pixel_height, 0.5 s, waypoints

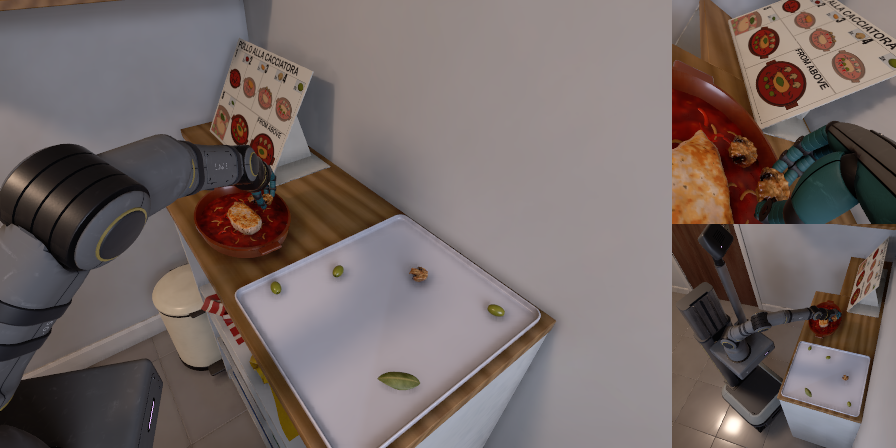R -161 472 690, 3 98 19, 16 -20 97, 26, tips 12 19 105, 18 59 106, 4 57 106. Base. Camera 524, -1 62 78, 100 1 0

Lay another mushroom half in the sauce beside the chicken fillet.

R266203035500500499505t500498500i500503500m500503500 B500500500
